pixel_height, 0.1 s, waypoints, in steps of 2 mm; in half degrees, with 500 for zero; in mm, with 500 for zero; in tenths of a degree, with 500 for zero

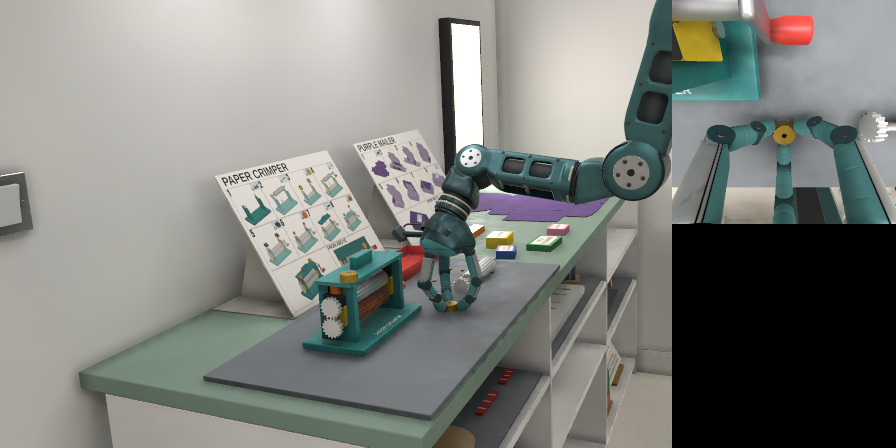R 174 392 1213, 0 100 0, 86 0 51, 25, tips 0 -21 151, 19 11 152, -18 10 152. Base. Camera 1277, -1 19 98, 100 7 0

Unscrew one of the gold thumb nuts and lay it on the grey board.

R449299443500499500506t500497500i502501500m497501500
